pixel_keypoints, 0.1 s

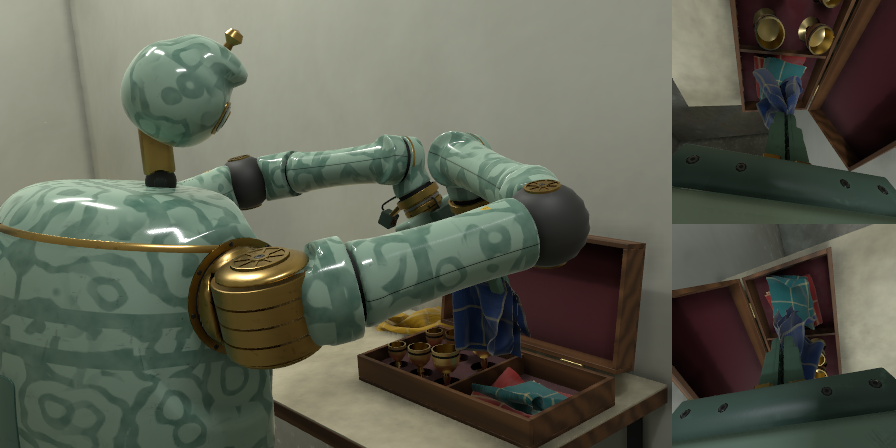R 246 89 1241, 34 86 38, -74 49 -46, 3. L 201 80 1292, 51 86 5, 75 -47 46, 2. Base. Camera 586, -8 -97 -21

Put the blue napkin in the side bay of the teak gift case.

R649488505678580506667595505 L597480503641571504634580505 B500500500
